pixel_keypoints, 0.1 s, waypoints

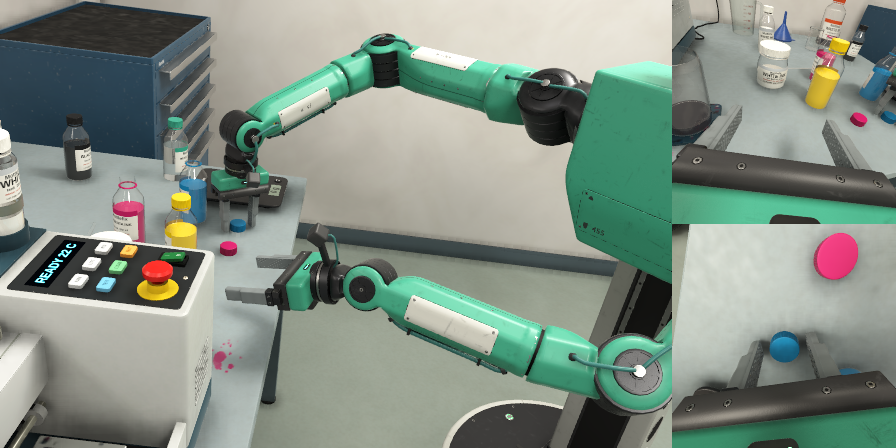R -210 -3 1323, -11 88 47, -83 18 -53, 52. L -141 87 1005, -93 -2 36, 34 -41 85, 97. Camera 650, 11 -88 -46

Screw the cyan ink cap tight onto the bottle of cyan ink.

R404421500417492499387500500 L480584499429553499396604500
